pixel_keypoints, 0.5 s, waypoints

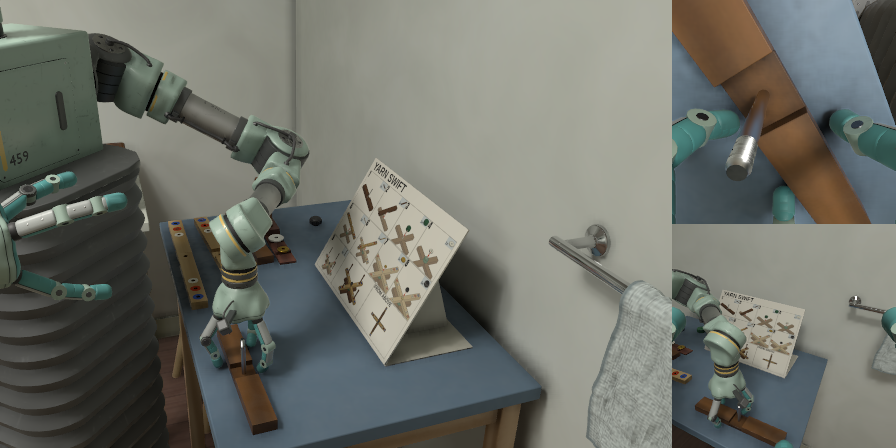R -278 2 726, 75 -19 63, 58 66 -48, 142, tips 0 -82 147, 71 41 147, -71 41 147. L -163 231 1124, -2 91 41, -94 13 -33, 73, tips 0 45 147, 38 -22 147, -38 -22 146. Base. Camera 1477, 2 -91 -42

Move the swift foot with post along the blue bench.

R145535500 L405605500389699504426687497t500486498i487508498m513508498 B500500500
